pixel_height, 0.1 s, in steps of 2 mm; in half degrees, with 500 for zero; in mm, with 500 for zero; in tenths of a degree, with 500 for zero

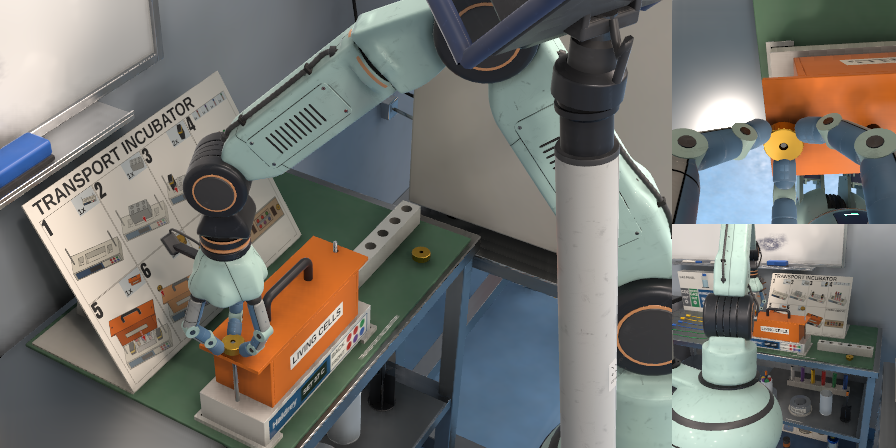R -129 942 1008, 0 100 0, 91 0 42, 22, tips 0 -19 145, 17 8 145, -17 10 145. Base. Camera 1884, 0 60 80, 100 0 0

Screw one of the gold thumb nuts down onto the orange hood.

R231339472500535500485t500508496i486495493m513492493 B500500500
